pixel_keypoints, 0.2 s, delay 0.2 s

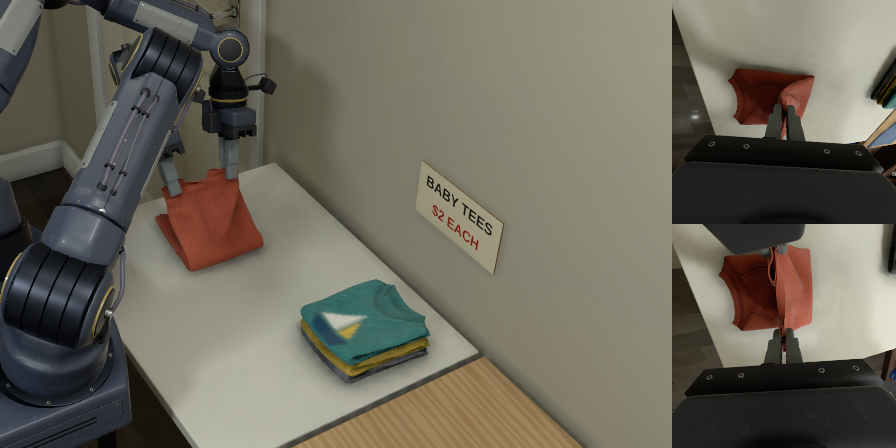R -284 -64 1784, 20 86 47, 51 32 -80, 5. L -191 -95 1834, -3 94 33, 60 28 -75, 6. Base. Camera 1152, 6 -80 -60

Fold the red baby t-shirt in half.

R310357524327446522334453519 L382328523390428519381423521 B500500500
